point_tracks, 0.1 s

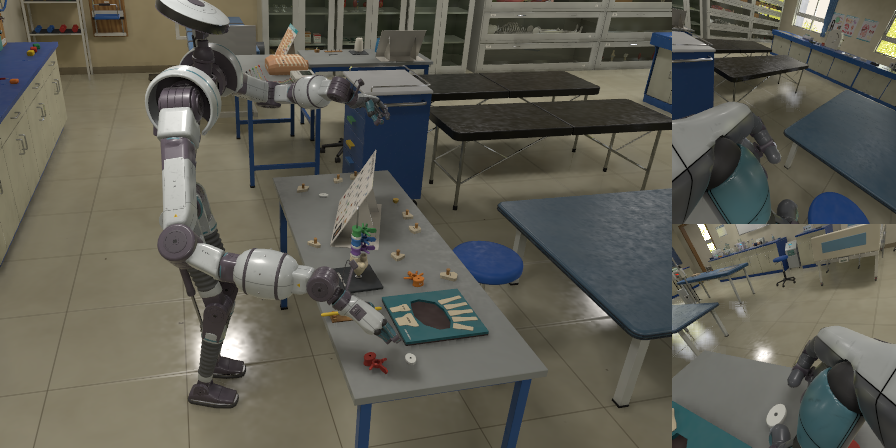R 162 314 1799, 60 47 65, 45 47 -76, 32, tips 24 22 135, 24 94 137, 9 54 93. L 210 -435 2603, 62 78 8, -40 41 -82, 31, tips 24 -23 135, 24 -94 137, 9 -54 93. Base. Camera 1210, 3 -89 -46
0: (366.9, 314.5, 1.722)
1: (385.6, 324.4, 1.819)
2: (394.7, 335.0, 1.780)
3: (0.024, 0.022, 0.135)
4: (0.024, 0.094, 0.137)
5: (0.009, 0.054, 0.093)
10: (366.8, 98.4, 2.593)
11: (382.3, 122.4, 2.582)
12: (386.3, 119.1, 2.623)
13: (0.024, -0.023, 0.135)
14: (0.024, -0.094, 0.137)
15: (0.009, -0.054, 0.093)
base: (0.000, 0.000, 0.000)

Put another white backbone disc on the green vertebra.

0: (373.3, 331.2, 1.719)
1: (391.9, 340.2, 1.816)
2: (401.7, 350.5, 1.776)
5: (0.009, 0.054, 0.092)
10: (366.8, 98.3, 2.593)
11: (382.3, 122.3, 2.582)
12: (386.3, 119.1, 2.624)
